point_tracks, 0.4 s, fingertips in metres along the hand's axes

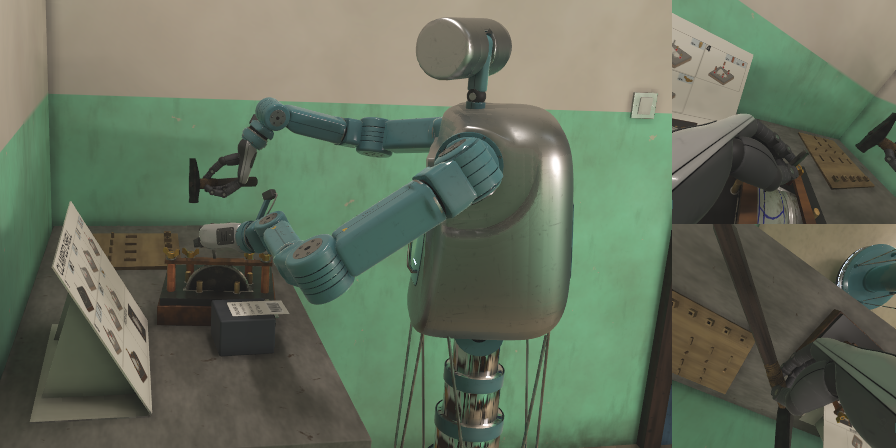R -309 -109 2064, -96 27 1, 27 96 10, 9, tips 19 45 121, 23 71 127, 4 66 124. L -265 30 1865, -22 12 97, 97 -5 23, 2, tips 16 -39 124, 23 -56 126, 4 -57 126. Base. Camera 1535, 6 -96 -26
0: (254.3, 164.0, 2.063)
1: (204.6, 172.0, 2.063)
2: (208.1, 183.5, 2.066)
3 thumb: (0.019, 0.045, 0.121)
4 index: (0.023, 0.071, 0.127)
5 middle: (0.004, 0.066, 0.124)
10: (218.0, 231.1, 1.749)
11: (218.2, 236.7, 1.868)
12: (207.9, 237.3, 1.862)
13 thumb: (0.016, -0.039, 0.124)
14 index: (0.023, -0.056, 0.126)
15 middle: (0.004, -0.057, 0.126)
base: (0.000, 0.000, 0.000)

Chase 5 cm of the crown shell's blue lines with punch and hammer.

0: (259.8, 198.7, 2.129)
1: (211.5, 203.9, 2.130)
2: (213.2, 211.8, 2.132)
3 thumb: (0.020, 0.061, 0.113)
4 index: (0.021, 0.057, 0.124)
5 middle: (0.004, 0.058, 0.120)
10: (230.9, 233.5, 1.747)
11: (228.5, 237.8, 1.866)
12: (219.3, 236.7, 1.861)
13 thumb: (0.018, -0.060, 0.115)
14 index: (0.021, -0.043, 0.121)
15 middle: (0.004, -0.049, 0.122)
